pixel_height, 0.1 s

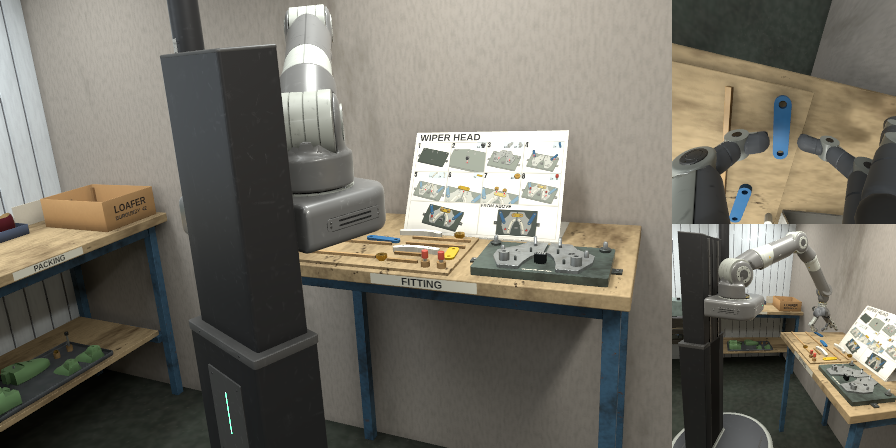R -47 486 1729, 1 100 4, 31 -4 95, 33, tips 0 -30 158, 30 125 157, 0 27 160, -30 125 157. Base. Camera 523, -2 27 96, 100 9 0

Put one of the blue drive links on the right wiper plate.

R334223033500500500499t500500500i500501500m500500499r500500500 B500500500
